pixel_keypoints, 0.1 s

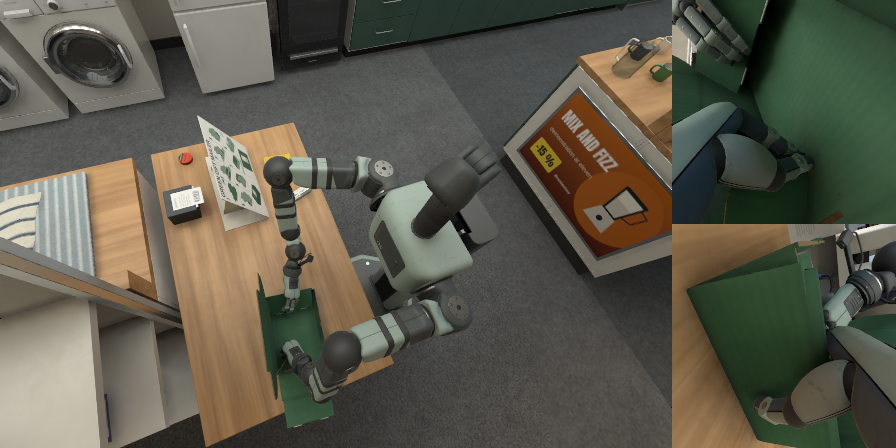R -180 273 1136, -47 58 66, 32 81 -49, 51, tips 13 21 105, 18 87 105, 3 82 106, -11 74 102. L -163 452 1078, -39 55 74, 40 82 -40, 0, tips 21 -32 105, 18 -40 105, 4 -35 100, -10 -38 100. Base. Camera 1197, 9 -41 -91

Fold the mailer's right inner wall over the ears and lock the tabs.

R463587500449603493451617507t503525491i500481503m500491500r500504500 L463679501453697501451688501t494471486i496527482m500500500r500500500 B500500500
